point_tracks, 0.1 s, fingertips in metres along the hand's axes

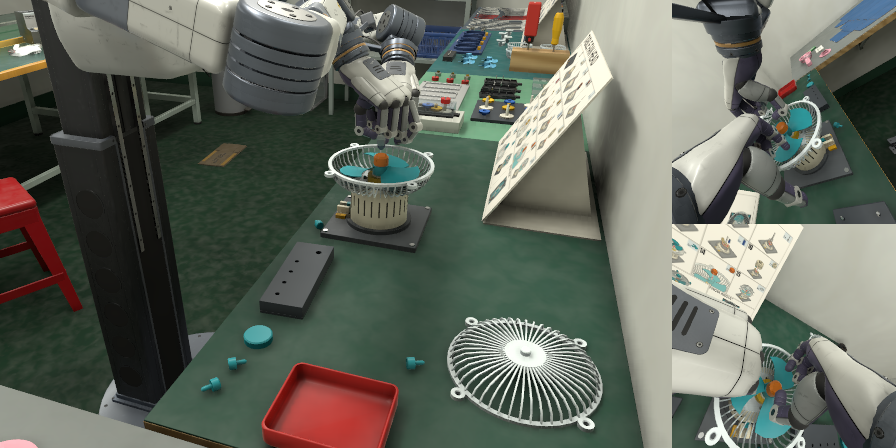R 79 -128 887, 0 88 48, 84 26 -47, 17, tips 17 24 106, 17 69 108, 6 43 74, -10 40 66, -22 39 60. L 84 -149 968, -4 97 23, 12 -22 97, 48, tips 15 6 125, 18 -70 128, 6 -44 74, -10 -40 66, -21 -39 60. Base. Camera 459, 0 -88 -48
0: (387.6, 67.7, 0.830)
1: (373.7, 141.1, 0.896)
2: (394.1, 145.6, 0.878)
3 thumb: (0.017, 0.024, 0.106)
4 index: (0.017, 0.069, 0.108)
5 middle: (0.006, 0.043, 0.074)
6 ring: (-0.010, 0.040, 0.066)
7 little: (-0.022, 0.039, 0.060)
10: (387.1, 67.2, 0.941)
11: (383.7, 136.8, 1.001)
12: (382.2, 139.6, 0.935)
13 thumb: (0.015, 0.006, 0.125)
14 index: (0.018, -0.070, 0.128)
15 middle: (0.006, -0.044, 0.074)
16 ring: (-0.010, -0.040, 0.066)
17 little: (-0.021, -0.039, 0.060)
base: (0.000, 0.000, 0.000)

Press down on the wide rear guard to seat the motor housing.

0: (387.3, 67.6, 0.830)
1: (373.5, 141.0, 0.896)
2: (393.9, 145.4, 0.878)
4 index: (0.017, 0.070, 0.107)
6 ring: (-0.010, 0.040, 0.065)
7 little: (-0.021, 0.039, 0.059)
10: (387.4, 60.5, 0.935)
11: (384.2, 130.4, 1.002)
12: (382.3, 133.7, 0.926)
14 index: (0.015, -0.096, 0.127)
